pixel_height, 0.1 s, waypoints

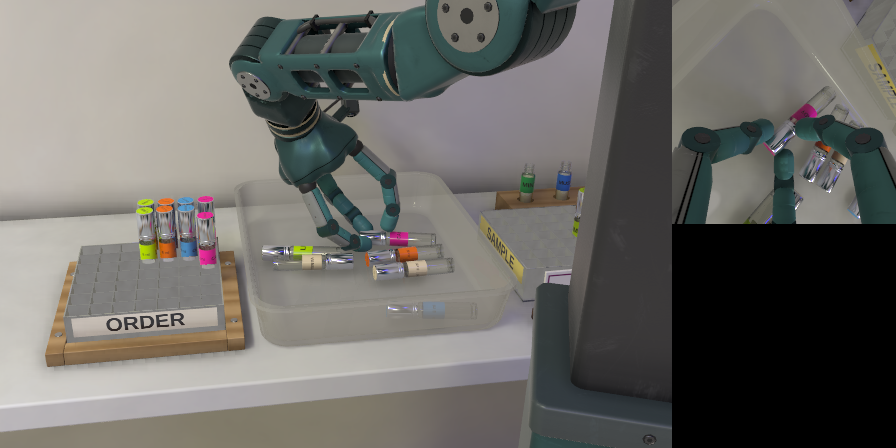R 44 403 837, 56 83 -4, 34 -27 -90, 23, tips 0 -19 152, 18 10 152, -17 10 152. Base. Camera 427, 0 43 90, 100 -1 0

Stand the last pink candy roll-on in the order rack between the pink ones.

R369230022500501500502t500498501i500500500m499500500 B500500500
